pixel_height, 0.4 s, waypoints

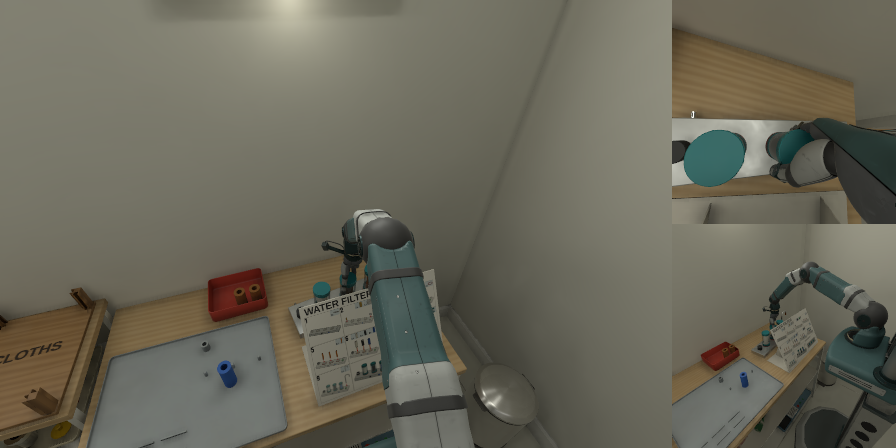R 33 812 663, -17 80 -57, 22 60 77, 68, tips 19 45 124, 24 126 114, 4 129 119. Base. Camera 940, 0 62 78, 100 0 0

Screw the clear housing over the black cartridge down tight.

R339283128499613500485t500512496i499494504m500498501 B500500500
